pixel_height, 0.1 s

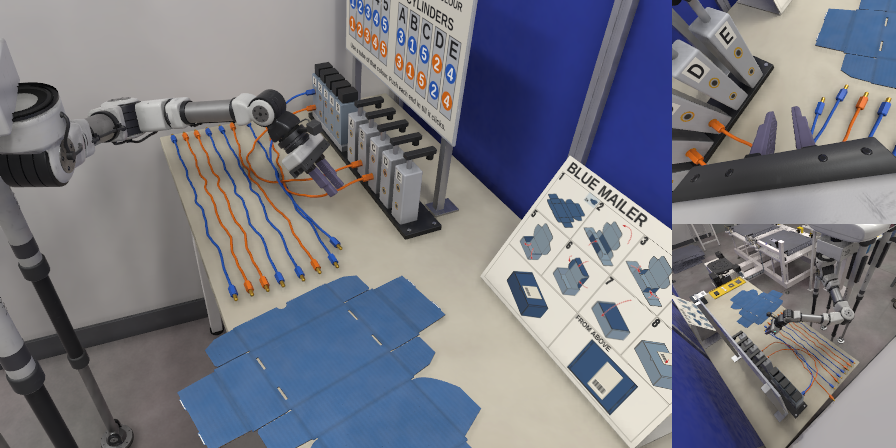R -3 741 1039, 64 71 -30, -42 0 -91, 22. Base. Camera 847, 0 63 78, 100 0 0

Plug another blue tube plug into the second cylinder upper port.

R329195096500518500500
